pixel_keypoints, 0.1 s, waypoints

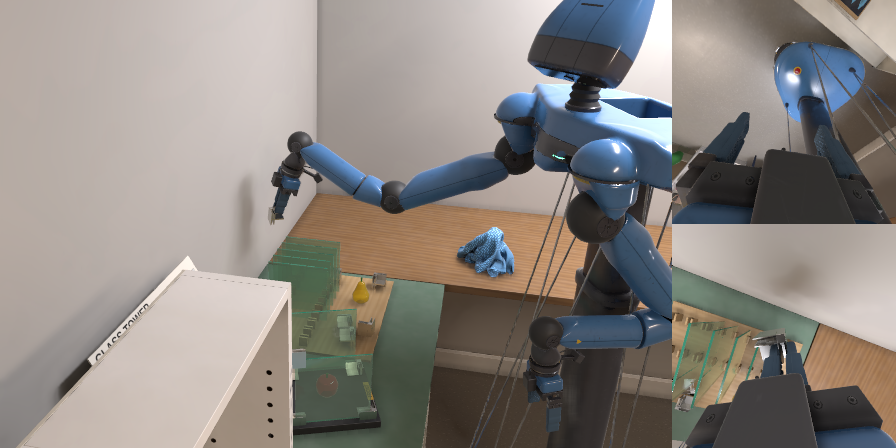R -178 -50 2040, -32 83 45, -30 -54 78, 11. L 492 446 1564, 10 90 41, -14 -40 91, 94. Base. Camera 1060, 2 -92 -40

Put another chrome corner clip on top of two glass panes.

R449429487438480489437476486 L706716500 B500500500
